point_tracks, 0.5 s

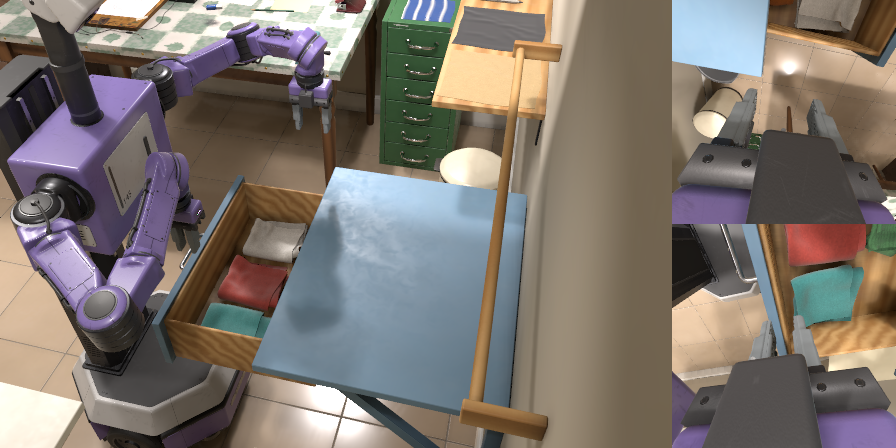R -330 46 1440, 5 72 69, 96 15 -22, 24. L -57 -247 1600, 3 72 70, -96 -16 21, 61. Base. Camera 1865, -3 -72 -70
0: (175.5, 203.6, 1.357)
1: (178.3, 242.0, 1.444)
2: (196.1, 245.0, 1.435)
10: (309.1, 81.6, 1.516)
11: (296.6, 121.6, 1.608)
12: (327.8, 125.7, 1.591)
base: (0.000, 0.000, 0.000)

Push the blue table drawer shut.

0: (169.6, 195.4, 1.407)
1: (173.3, 233.1, 1.494)
2: (189.3, 235.7, 1.485)
10: (309.1, 81.6, 1.517)
11: (296.6, 121.6, 1.608)
12: (327.7, 125.7, 1.592)
